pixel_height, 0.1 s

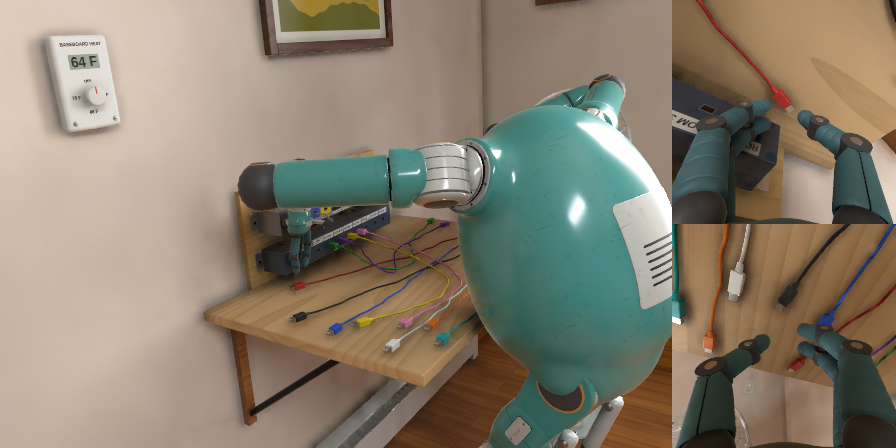R 422 474 1616, -1 99 12, -98 -3 18, 30, tips 0 -24 145, 12 23 146, -12 23 146. L -136 486 1361, -12 99 6, -19 3 -98, 29, tips 0 24 146, 12 -22 147, -12 -23 147. Base. Camera 553, -2 27 96, 100 9 0

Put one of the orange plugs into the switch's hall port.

R508214075500516499499t500499500i500500500m500500500 L297263067499499500501t500501500i500499500m500497500 B500500500
